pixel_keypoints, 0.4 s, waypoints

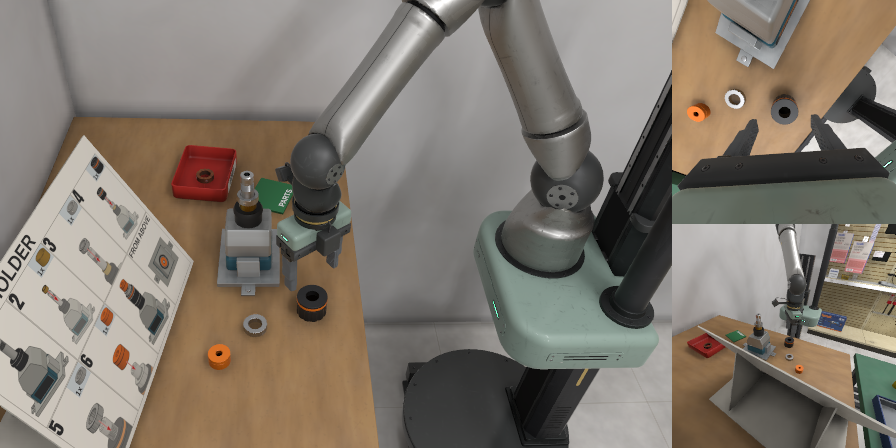R -39 76 1045, -6 73 68, 77 -40 50, 76. Camera 868, 7 -73 -68

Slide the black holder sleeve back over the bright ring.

R478536546454630542496590542
